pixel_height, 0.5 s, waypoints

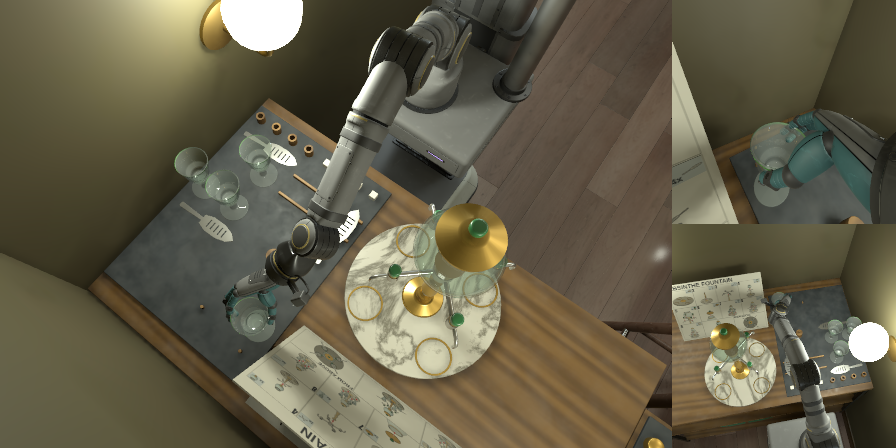R -156 896 144, -7 82 -57, -99 0 13, 56, tips 13 7 104, 20 78 105, 6 74 105. Base. Camera 1044, 0 94 34, 100 0 0

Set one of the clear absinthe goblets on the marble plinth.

R284274146496432500485t502526496i500493501m499487498 B500500500
